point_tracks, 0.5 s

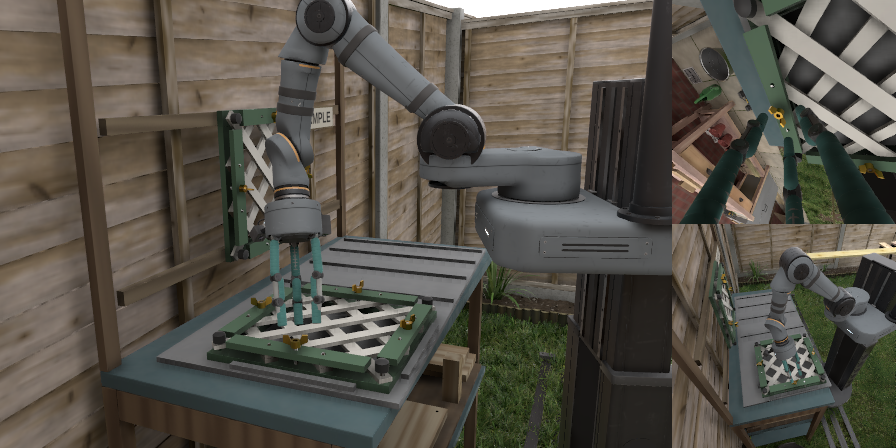R -64 160 982, 7 98 -17, -9 18 98, 51. Base. Camera 476, -1 -97 -22
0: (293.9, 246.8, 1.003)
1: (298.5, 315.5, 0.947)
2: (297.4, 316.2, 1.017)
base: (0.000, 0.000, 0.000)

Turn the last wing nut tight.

0: (295.9, 248.2, 0.992)
1: (306.9, 317.5, 0.959)
2: (297.8, 318.0, 0.992)
